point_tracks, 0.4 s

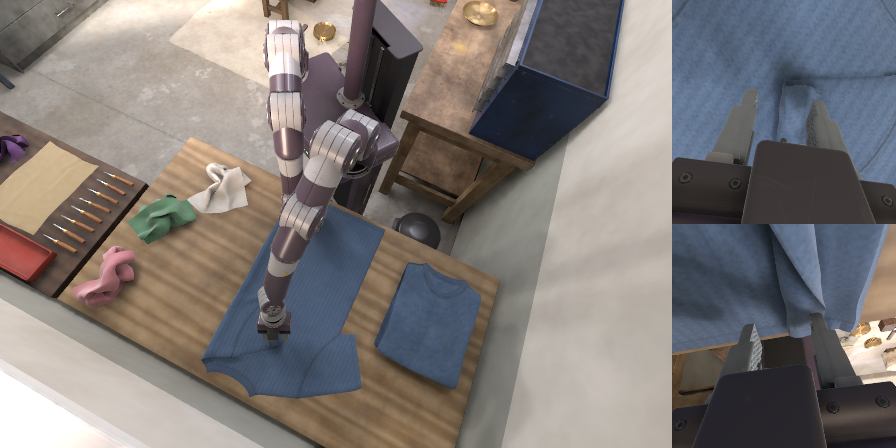R -102 -84 1151, 12 -2 99, -90 -43 9, 47. L -187 361 962, -7 72 69, -100 -4 -6, 47. Base. Camera 1884, 7 -36 -93
0: (301.0, 199.3, 1.032)
1: (316.1, 204.7, 1.148)
2: (300.4, 197.2, 1.155)
10: (273.2, 317.5, 0.880)
11: (265.2, 336.7, 0.960)
12: (286.4, 337.0, 0.965)
base: (0.000, 0.000, 0.000)

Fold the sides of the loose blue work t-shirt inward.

0: (289.4, 190.7, 0.994)
1: (305.8, 198.7, 1.110)
2: (289.9, 190.6, 1.117)
10: (270.7, 314.6, 0.819)
11: (261.4, 334.2, 0.901)
12: (284.0, 335.5, 0.904)
